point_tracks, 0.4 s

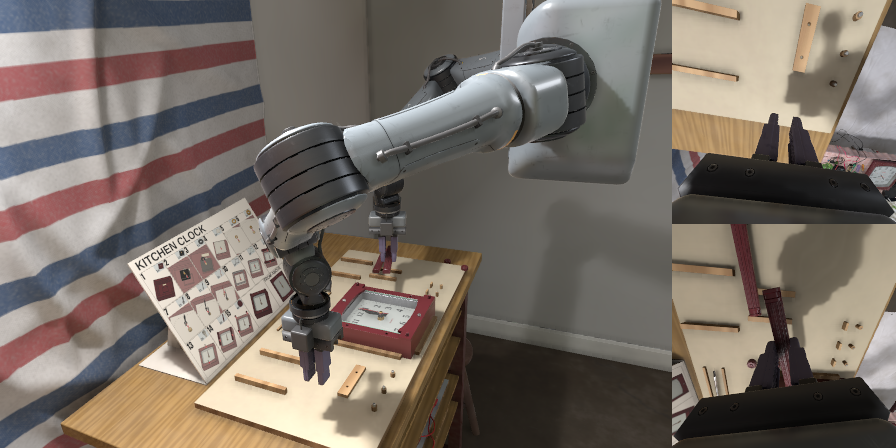R 143 86 1369, 6 93 37, 98 1 -19, 19. L -35 267 904, 6 93 37, 90 11 -42, 18. Base. Camera 697, -6 -93 -37
0: (386.6, 213.5, 1.324)
1: (380.6, 254.8, 1.372)
2: (394.9, 255.0, 1.365)
10: (310.1, 314.5, 0.860)
11: (325.0, 374.8, 0.896)
12: (306.3, 369.8, 0.912)
base: (0.000, 0.000, 0.000)

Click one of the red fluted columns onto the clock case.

0: (388.3, 222.6, 1.259)
1: (386.3, 266.8, 1.299)
2: (392.8, 264.7, 1.307)
10: (310.2, 314.5, 0.859)
11: (325.1, 374.8, 0.896)
12: (306.3, 369.8, 0.912)
